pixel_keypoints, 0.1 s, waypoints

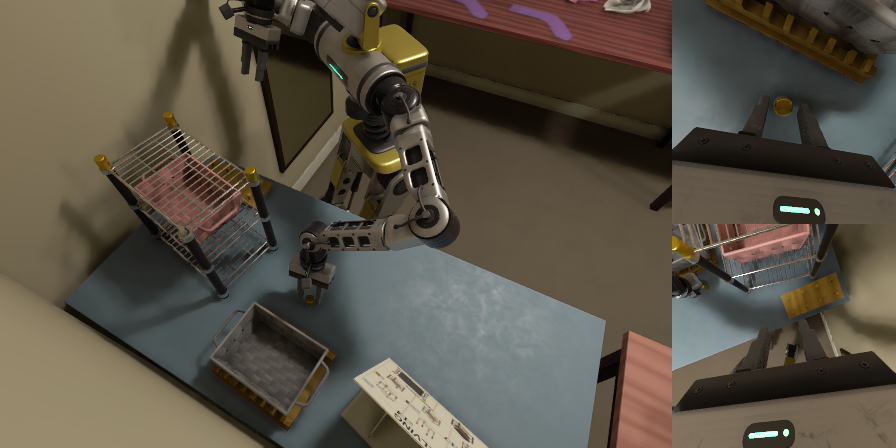R -215 -388 961, -24 79 56, -78 -50 36, 40. L -72 197 1019, -11 80 59, -93 -30 23, 40. Base. Camera 986, -2 -57 -82

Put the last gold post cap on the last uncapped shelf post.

R422198500424281500408268500 L476562513 B500500500
